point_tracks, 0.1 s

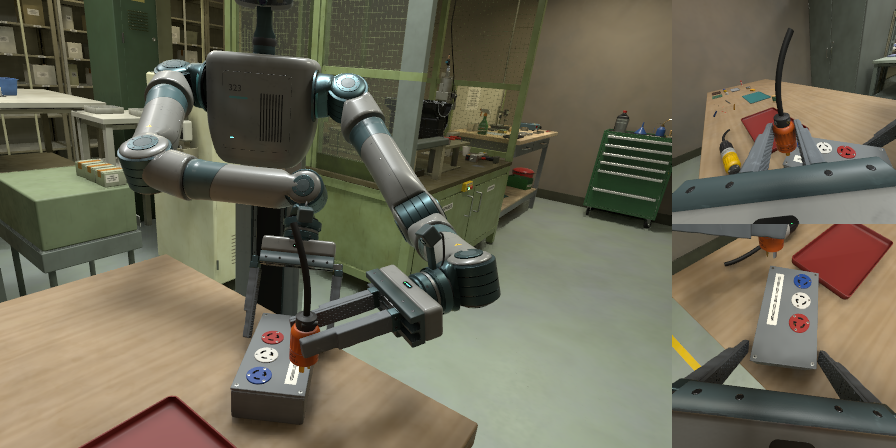R -82 190 722, -11 97 -24, -99 -10 4, 128. L -40 142 539, -92 24 -29, -36 -34 87, 37. Camera 451, 8 -94 -33
0: (296.4, 264.7, 0.750)
1: (330.3, 338.7, 0.719)
2: (244.9, 329.3, 0.725)
10: (387.2, 305.6, 0.574)
11: (297.4, 321.7, 0.563)
12: (310.9, 347.1, 0.514)

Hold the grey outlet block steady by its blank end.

0: (296.9, 264.8, 0.751)
1: (319.1, 337.5, 0.720)
2: (256.8, 330.6, 0.724)
10: (387.2, 305.5, 0.574)
11: (298.5, 323.6, 0.559)
12: (309.7, 344.6, 0.518)
